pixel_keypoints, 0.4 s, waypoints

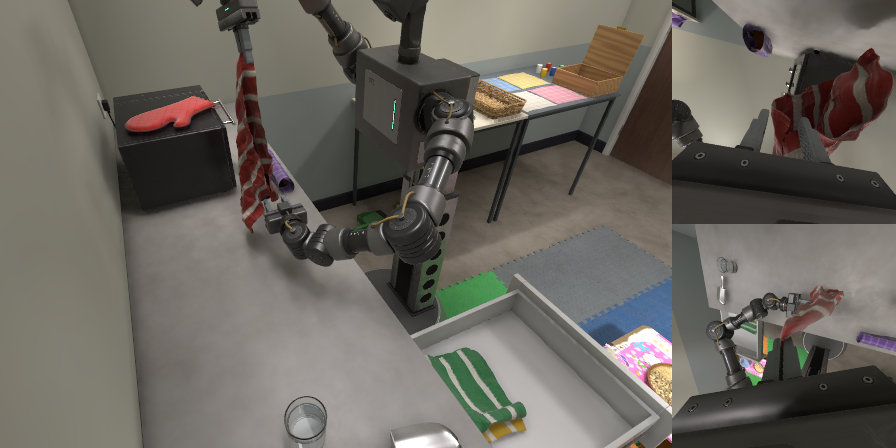R -209 -389 936, 17 94 29, -67 -10 73, 2. L -180 -65 1172, -42 -53 74, -91 26 -33, 42. Camera 1739, 0 -78 -63

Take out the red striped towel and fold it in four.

R399169500412251503410254497 L453493510432465510448459508
